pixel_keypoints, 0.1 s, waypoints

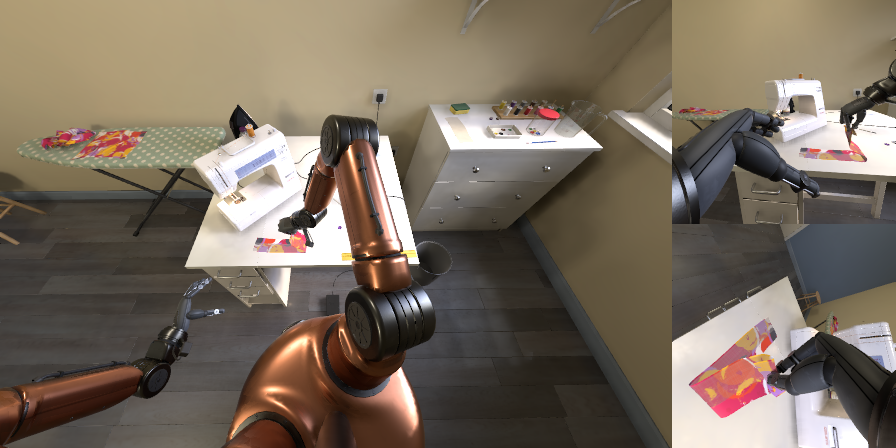R -177 34 871, 0 31 95, -100 -4 2, 0, tips 12 29 105, 15 40 105, 6 36 59, -9 34 52. L -357 210 656, 59 -19 79, 48 87 -15, 81, tips 13 10 103, 18 -89 104, 3 -89 105, -11 -90 102. Camera 841, 0 -57 -82

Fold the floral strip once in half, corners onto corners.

R435504525446516524441515524t501507499i500496499m500500499r500500499 L330636500
